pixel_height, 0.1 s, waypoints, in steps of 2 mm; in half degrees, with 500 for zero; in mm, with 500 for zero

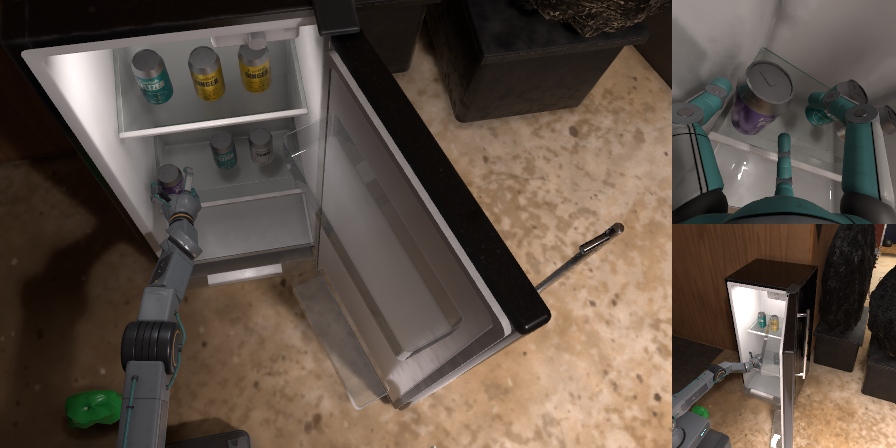R -334 1516 705, -16 45 88, 98 0 18, 84, tips 0 -71 147, 34 20 147, -34 20 147. Camera 1837, 4 93 37, 100 -5 0

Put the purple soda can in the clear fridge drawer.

R181176155500499500499t500501500i500500499m500500500
